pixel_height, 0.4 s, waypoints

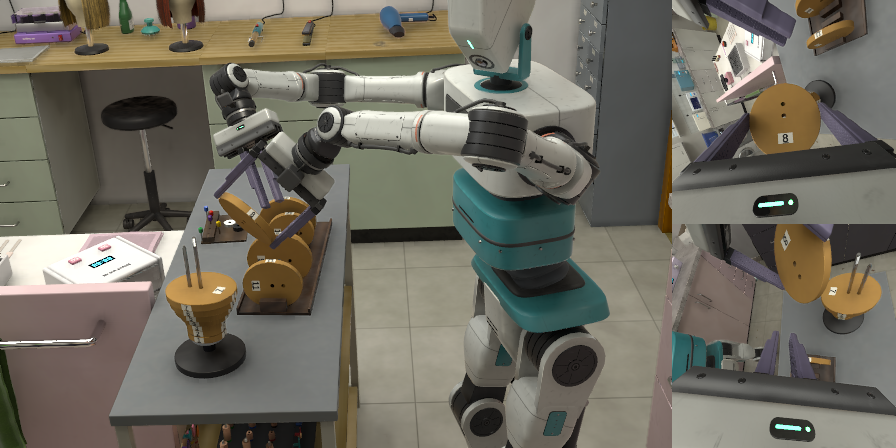R -168 727 1576, 30 75 -59, -90 43 10, 20. L -196 698 1445, -67 71 21, 69 71 -17, 125. Base. Camera 994, -2 45 89, 100 6 0

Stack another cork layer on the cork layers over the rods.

R274202249523524491500 L248215296563433480487 B500500500
